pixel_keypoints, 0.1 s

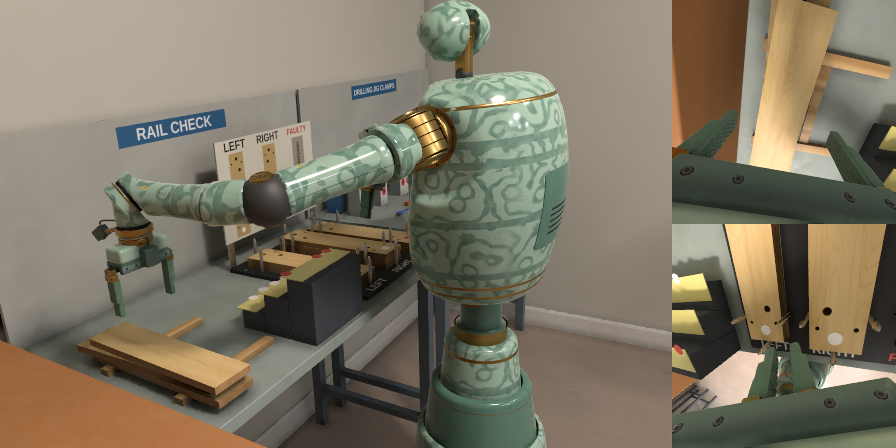R 83 -28 1634, -10 99 -6, 41 9 91, 17. L -376 147 1162, 6 95 29, 57 -27 78, 110. Base. Camera 623, -6 -95 -29

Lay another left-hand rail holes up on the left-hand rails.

L303532502339598503284637500 B500500500
